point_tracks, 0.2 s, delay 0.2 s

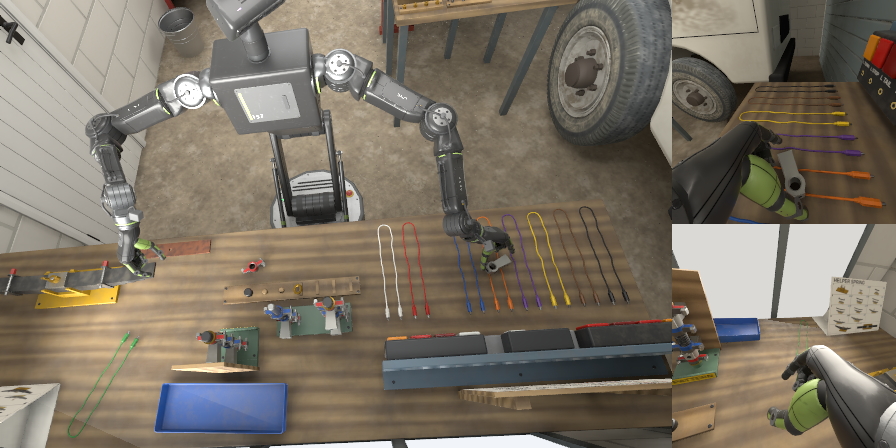R -537 122 1063, 46 56 68, -53 79 -30, 27, tips 15 17 124, 15 76 125, 6 44 74, -10 40 66, -21 39 60. L 499 106 1108, 33 76 57, -88 46 -11, 64, tips 15 7 124, 15 -101 125, 6 -43 74, -10 -40 66, -22 -39 59. Base. Camera 1167, -11 -40 -91
0: (117.8, 242.7, 0.981)
1: (158.8, 257.6, 1.070)
2: (147.9, 270.9, 1.056)
3: (0.015, 0.017, 0.124)
4: (0.015, 0.076, 0.125)
5: (0.006, 0.044, 0.074)
6: (-0.010, 0.040, 0.066)
7: (-0.021, 0.039, 0.060)
10: (494.0, 228.3, 1.040)
11: (485.6, 263.9, 1.104)
12: (508.3, 251.0, 1.112)
13: (0.015, 0.007, 0.124)
14: (0.015, -0.101, 0.125)
15: (0.006, -0.043, 0.074)
16: (-0.010, -0.040, 0.066)
17: (-0.022, -0.039, 0.059)
base: (0.000, 0.000, 0.000)

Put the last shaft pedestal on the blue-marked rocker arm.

0: (117.9, 242.8, 0.981)
1: (158.8, 257.6, 1.070)
2: (147.9, 270.9, 1.056)
5: (0.006, 0.044, 0.075)
6: (-0.010, 0.041, 0.067)
10: (493.7, 228.4, 1.041)
11: (485.7, 263.7, 1.104)
12: (507.6, 251.3, 1.113)
13: (0.015, 0.004, 0.124)
14: (0.015, -0.098, 0.125)
17: (-0.021, -0.039, 0.059)
